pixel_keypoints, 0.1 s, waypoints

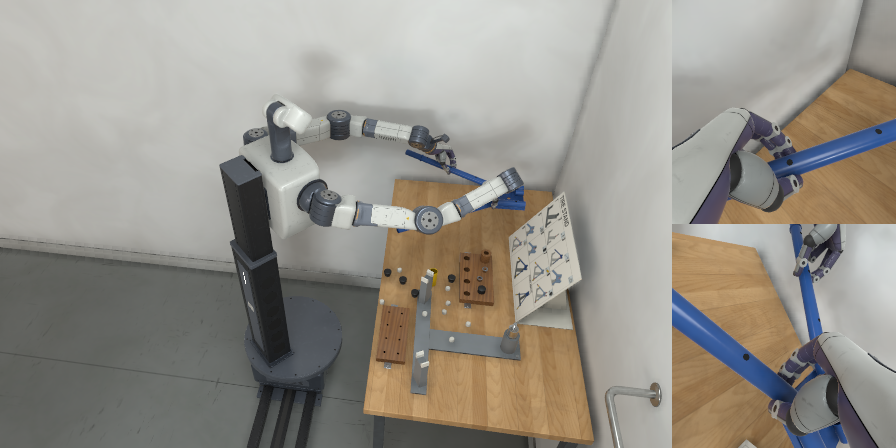R 586 -78 2118, 21 67 71, -33 -63 70, 17, tips 14 31 124, 20 62 125, 8 62 125, -10 43 56, -22 42 51. L 463 -222 2274, 37 85 37, -60 52 -61, 16, tips 18 -30 124, 24 -62 125, 10 -60 124, -10 -43 56, -22 -41 51. Base. Camera 2425, -3 -72 -70

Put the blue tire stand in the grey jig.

R651432499654469501651464497t506539480i500479491m498482491r500500500l501499501 L602377499611418501613415497t504460479i496522491m496517491r500500500l500500500 B489489500
